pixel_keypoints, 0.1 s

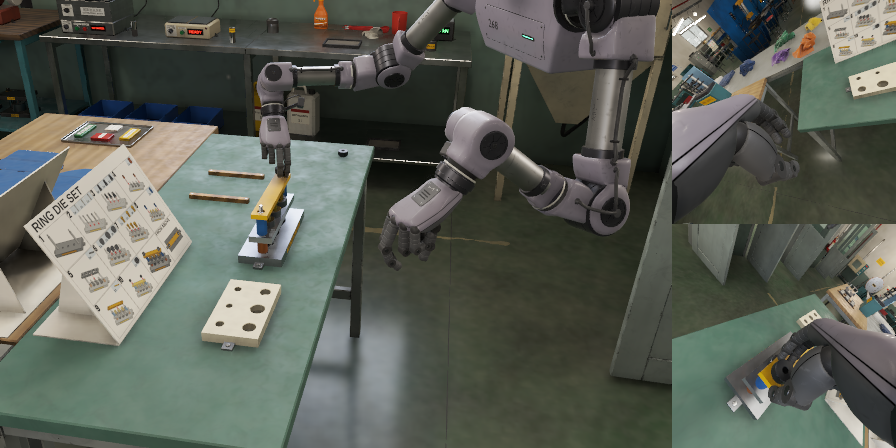R -145 -150 1748, -3 87 49, 19 49 -85, 40, tips 15 20 124, 23 74 126, 5 74 126, -11 40 66, -27 38 59. L 119 52 1060, -1 88 48, 94 -16 31, 36, tips 15 -21 124, 23 -72 125, 5 -72 126, -11 -40 66, -27 -37 59. Base. Camera 869, 2 -88 -48

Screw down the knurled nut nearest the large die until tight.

R444352499439409496452421502t500499500i500500500m500501500r500500500l500500499 L576447500588542501555551499t500500500i500501500m500500500r500500500l500500500 B500500500
